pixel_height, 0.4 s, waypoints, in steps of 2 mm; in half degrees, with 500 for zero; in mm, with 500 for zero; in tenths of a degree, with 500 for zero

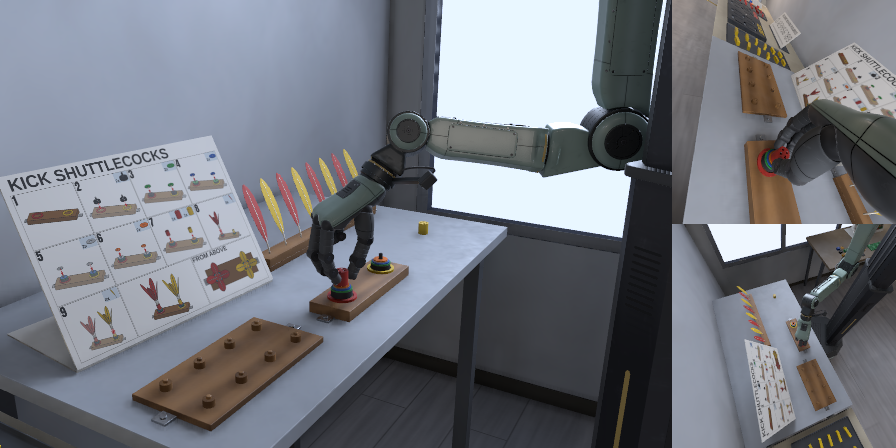R 13 437 1066, -2 100 -1, -92 -3 -39, 13, tips 20 39 148, 31 72 150, 8 70 149, -13 52 67. Base. Camera 1344, 0 31 95, 100 -1 0

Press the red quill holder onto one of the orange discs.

R341272452500500500487t502523492i497490497m500489495r500499501 B500500501
